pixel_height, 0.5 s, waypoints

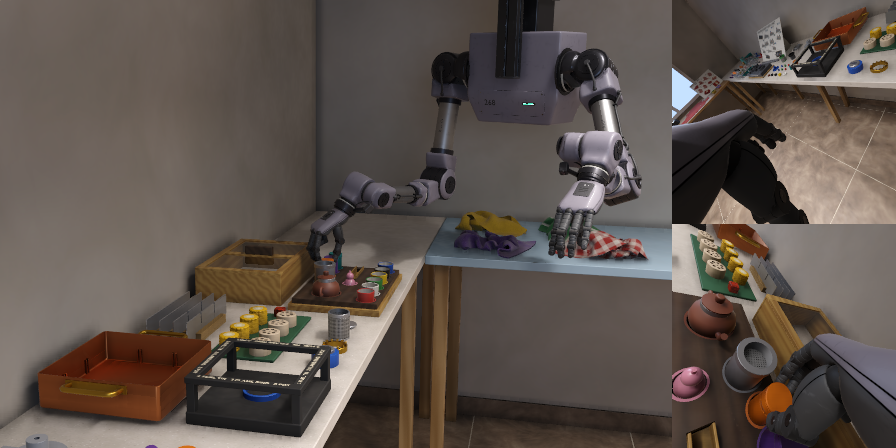R -24 548 2172, -2 100 -1, -90 -2 -44, 30, tips 14 23 124, 22 69 125, 5 67 125, -12 43 56, -28 40 51. L 489 382 1634, 0 100 0, 65 0 76, 96, tips 15 12 123, 26 -105 124, 5 -106 125, -16 -106 122, -40 -102 103. Base. Camera 628, 0 20 98, 100 0 0

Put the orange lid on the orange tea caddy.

R326259077501500498485t505537485i498480494m500484493r500500500l500500500 L568245246 B500500500
